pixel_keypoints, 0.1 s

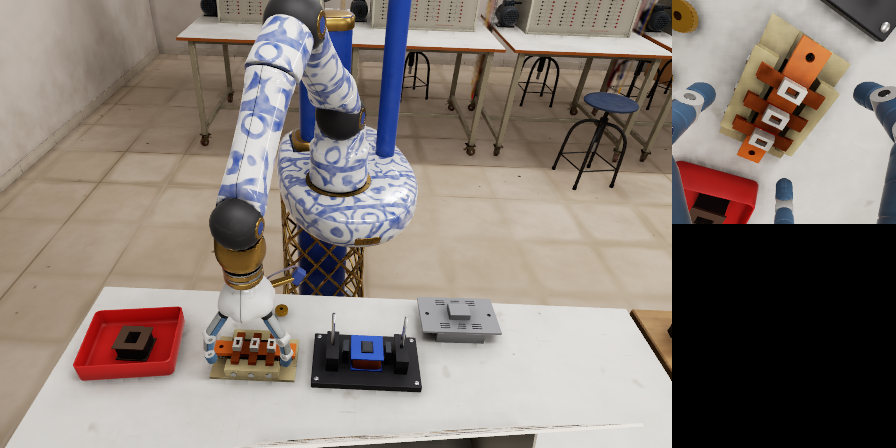R -144 200 802, -2 80 60, -4 60 -80, 123, tips 0 -69 147, 61 35 147, -61 35 147. Base. Camera 703, 3 -81 -59

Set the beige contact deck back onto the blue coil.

R412616522424643516410737525t500505500i496498500m503499500 B500500500
